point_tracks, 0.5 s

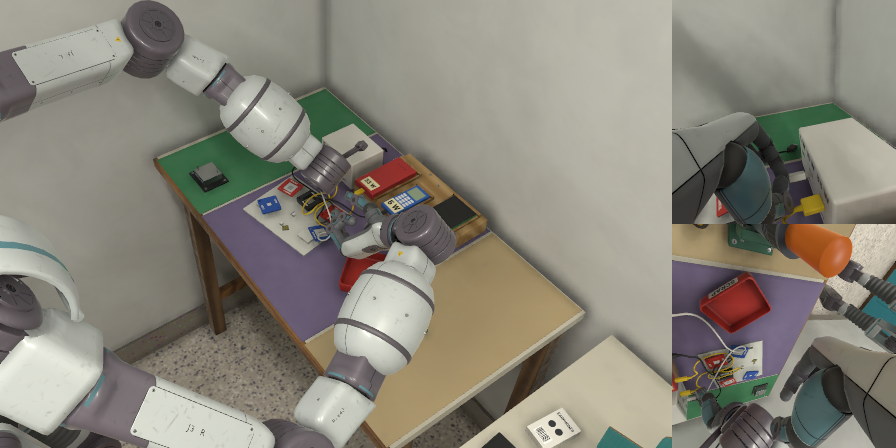R 17 -32 1417, -39 -64 66, -60 72 35, 12, tips 21 35 153, 23 81 155, 9 54 93. L -35 -132 1744, 21 33 92, 66 65 -39, 0, tips 24 -50 133, 28 -66 136, 9 -56 79. Base. Camera 1234, 1 -68 -74
0: (368.2, 246.1, 1.338)
1: (348.1, 201.2, 1.412)
2: (338.6, 212.8, 1.423)
3: (0.021, 0.035, 0.153)
4: (0.023, 0.081, 0.155)
5: (0.009, 0.054, 0.093)
10: (309.2, 149.5, 1.634)
11: (323.7, 172.6, 1.741)
12: (318.5, 167.7, 1.748)
13: (0.024, -0.050, 0.133)
14: (0.028, -0.066, 0.136)
15: (0.009, -0.056, 0.079)
base: (0.000, 0.000, 0.000)

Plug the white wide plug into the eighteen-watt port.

0: (369.1, 246.5, 1.339)
1: (349.1, 201.6, 1.413)
2: (339.5, 213.2, 1.425)
4: (0.023, 0.082, 0.155)
10: (310.8, 148.9, 1.636)
11: (325.2, 172.0, 1.742)
12: (319.9, 167.1, 1.750)
13: (0.027, -0.069, 0.122)
14: (0.032, -0.047, 0.123)
